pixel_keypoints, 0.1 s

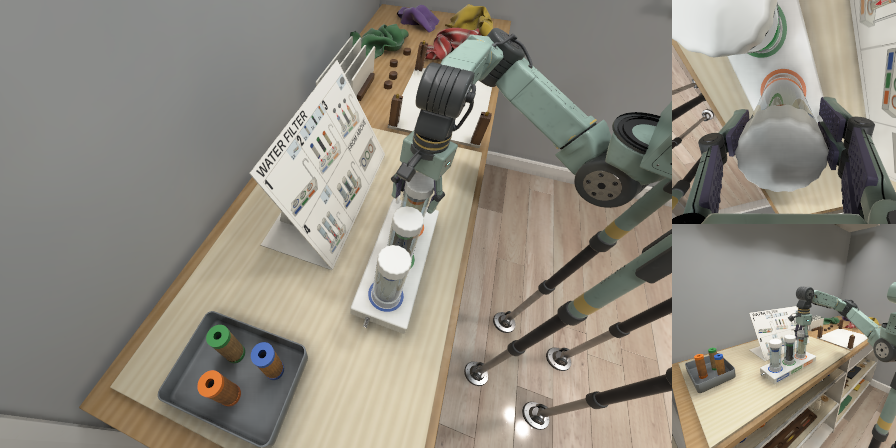R 172 -59 692, 2 59 81, -74 -53 41, 69. Base. Camera 685, -2 -59 -81

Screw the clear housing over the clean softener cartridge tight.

R590394500599462518557454483 B500500500
